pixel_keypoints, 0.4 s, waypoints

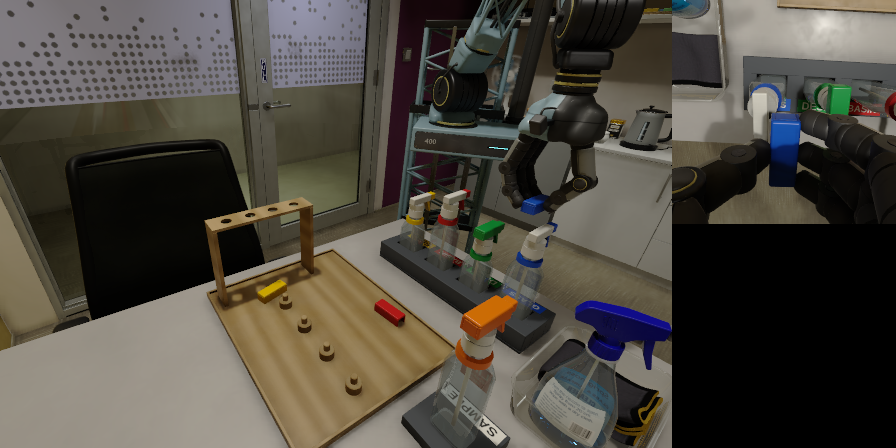R 366 -49 616, -2 89 46, -56 -39 73, 19, tips 0 -22 175, 30 21 177, 0 20 178, -30 20 178. Base. Camera 508, 2 -88 -47

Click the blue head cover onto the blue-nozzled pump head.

R718370489711476487697470471t500514494i500491497m500491497r500492497 B500500500
